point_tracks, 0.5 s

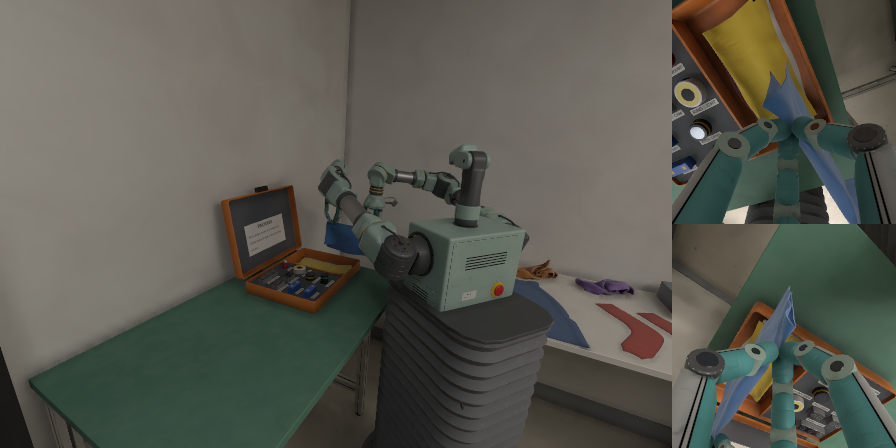R 154 14 1348, -10 95 30, -38 25 -89, 0, tips 0 -14 145, 6 1 147, -4 1 147. L -13 -10 1412, -10 95 31, 38 -25 89, 2, tips 0 16 144, 4 1 147, -6 1 147. Base. Camera 622, 4 -96 -28
0: (374.0, 199.7, 1.312)
1: (370.7, 225.7, 1.358)
2: (369.4, 226.9, 1.339)
3: (0.000, -0.014, 0.145)
4: (0.006, 0.001, 0.147)
5: (-0.004, 0.001, 0.147)
10: (334.8, 195.3, 1.375)
11: (333.1, 220.2, 1.422)
12: (331.3, 221.4, 1.403)
13: (0.000, 0.016, 0.144)
14: (0.004, 0.001, 0.147)
15: (-0.006, 0.001, 0.147)
base: (0.000, 0.000, 0.000)

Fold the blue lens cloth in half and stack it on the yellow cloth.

0: (359.7, 200.7, 1.298)
1: (357.4, 226.6, 1.348)
2: (355.1, 228.4, 1.322)
3: (0.000, -0.003, 0.140)
4: (-0.015, -0.009, 0.132)
5: (0.016, -0.009, 0.132)
10: (321.4, 196.4, 1.364)
11: (320.4, 221.1, 1.416)
12: (317.1, 222.9, 1.386)
13: (0.000, 0.007, 0.139)
14: (-0.017, 0.010, 0.131)
15: (0.016, 0.010, 0.132)
